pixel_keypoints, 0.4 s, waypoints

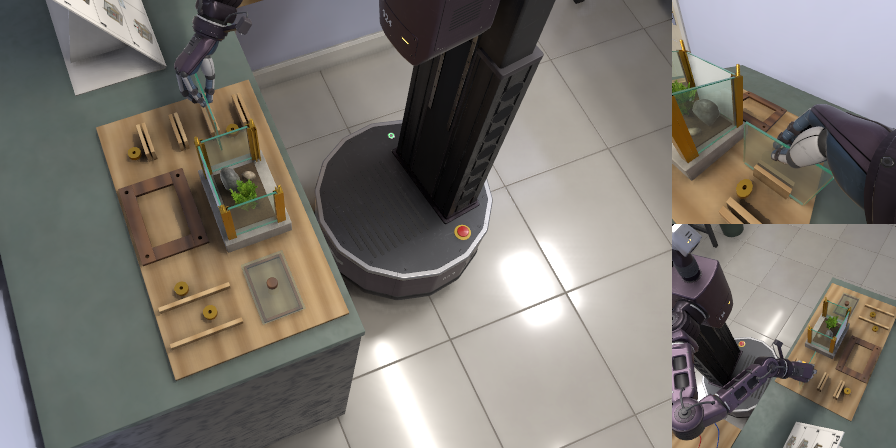R -245 -234 1310, 17 77 62, -84 44 -31, 0, tips 13 33 105, 18 46 106, 4 45 105, -11 41 103, -23 42 92. Base. Camera 2066, 2 -42 -91

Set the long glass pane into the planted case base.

R348216491t501513495i499492497m500499499r501497499l500500500
